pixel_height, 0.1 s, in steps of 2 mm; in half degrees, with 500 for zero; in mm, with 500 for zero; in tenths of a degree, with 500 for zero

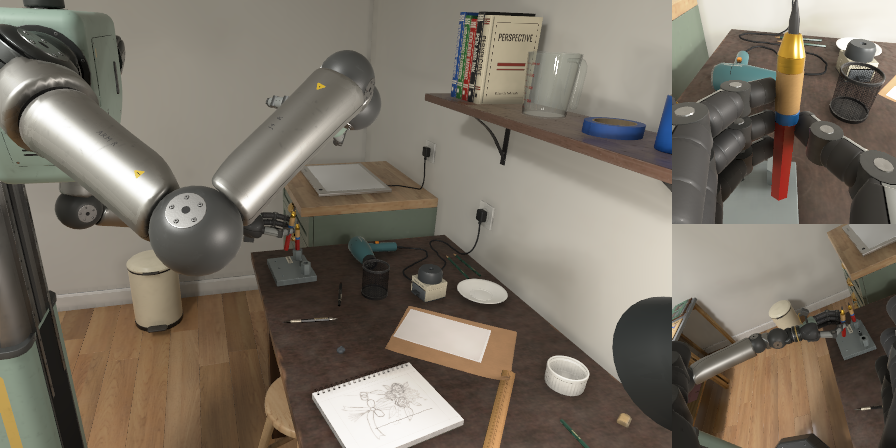R -47 166 940, -34 25 91, 89 38 23, 126, tips 0 -75 145, 23 74 147, 0 74 147, -23 74 147. L -127 579 1354, 93 20 31, 31 1 -95, 7, tips 0 14 144, 23 -12 146, 0 -11 146, -23 -11 147. Base. Camera 1520, 1 38 92, 100 -3 0

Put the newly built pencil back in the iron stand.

R308116677500500500500 L289228470500500500493t500476488i500517492m500517491r500516493 B500500500
